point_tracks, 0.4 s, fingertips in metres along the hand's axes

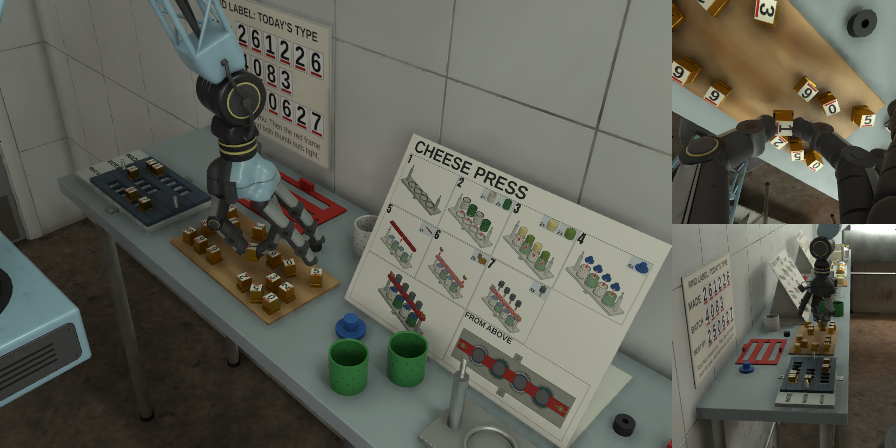R -145 35 1132, 4 83 55, 98 7 -18, 12, tips 0 -19 175, 30 111 168, 0 16 177, -30 110 168. Camera 735, 1 -83 -56
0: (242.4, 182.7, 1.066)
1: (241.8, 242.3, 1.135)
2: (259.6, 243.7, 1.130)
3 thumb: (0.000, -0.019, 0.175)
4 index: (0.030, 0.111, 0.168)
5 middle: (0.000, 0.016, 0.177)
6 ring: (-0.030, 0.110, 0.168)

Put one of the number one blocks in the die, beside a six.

0: (212.5, 136.6, 1.108)
1: (216.7, 197.5, 1.175)
2: (227.8, 197.1, 1.174)
3 thumb: (0.000, 0.005, 0.163)
4 index: (0.030, 0.098, 0.176)
5 middle: (0.000, -0.021, 0.156)
6 ring: (-0.030, 0.098, 0.175)
